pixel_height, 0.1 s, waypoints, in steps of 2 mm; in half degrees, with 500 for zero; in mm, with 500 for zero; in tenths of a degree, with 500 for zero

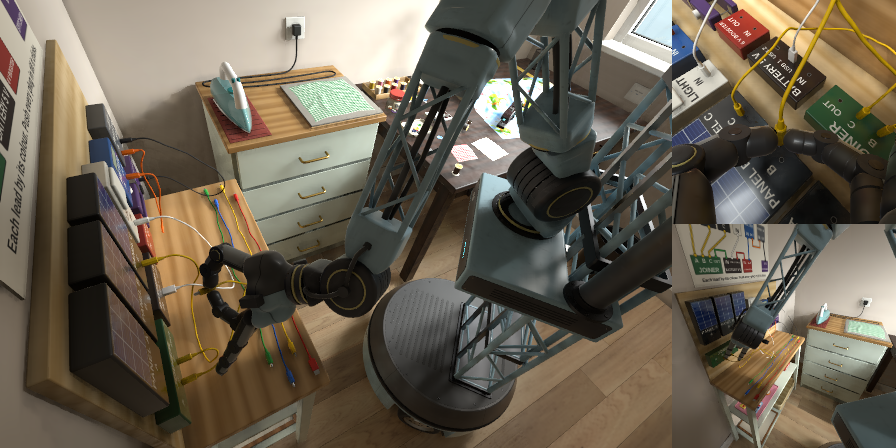R -168 528 290, -85 49 17, 29 71 -64, 4, tips 0 -18 158, 30 116 164, 0 10 160, -30 127 155. Base. Camera 1519, 8 75 66, 99 -10 0

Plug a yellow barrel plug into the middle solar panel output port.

R190296496498501499496t500507496i500505495m500489494r500499501 B500500500
